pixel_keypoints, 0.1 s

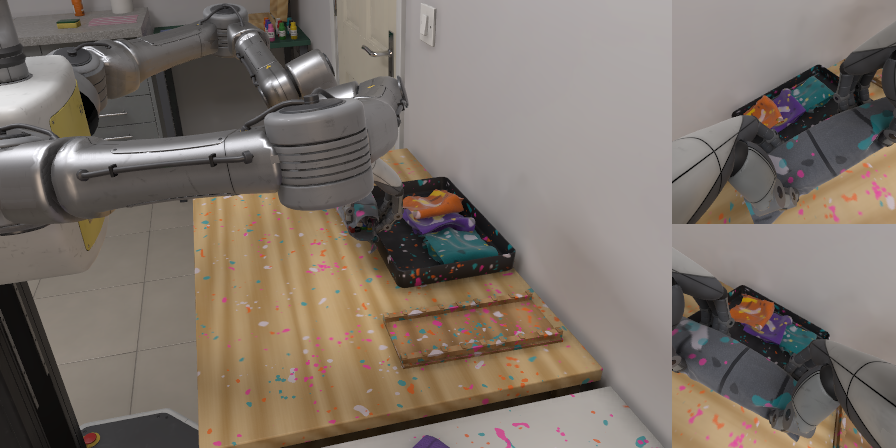R 51 -12 1070, -27 79 55, 95 11 30, 38, tips 14 25 134, 25 78 136, 7 78 136, -11 72 131. L 20 -77 1189, -20 94 29, -95 -11 -30, 40, tips 14 -23 134, 25 -78 135, 6 -79 136, -12 -80 131. Base. Camera 1427, -4 -87 -49

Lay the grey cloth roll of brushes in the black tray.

R556405501524485503546490499t502519495i499487497m500493498r500500500 L529355501507439504527443500t501482496i499509498m500506498r500503499 B500500500
